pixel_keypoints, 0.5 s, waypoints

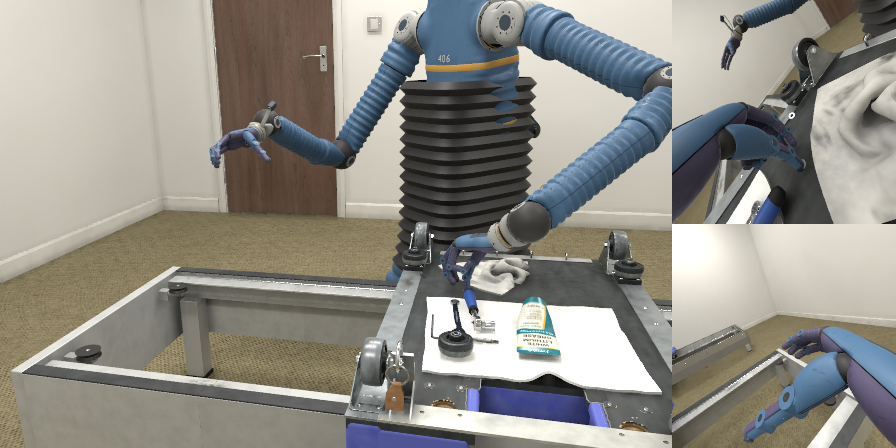R -261 -183 1590, 23 68 -70, -96 1 -30, 116, tips 15 -27 139, 23 111 142, 6 111 142, -11 111 137. L 299 138 1347, -20 88 43, 75 42 -50, 19, tips 15 -25 144, 24 -59 142, 6 -59 142, -9 -32 70. Camera 517, -2 -96 -27

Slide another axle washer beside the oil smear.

R402365500431402500382401500 L619514530612585525595575519t501501500i500500500r500500500
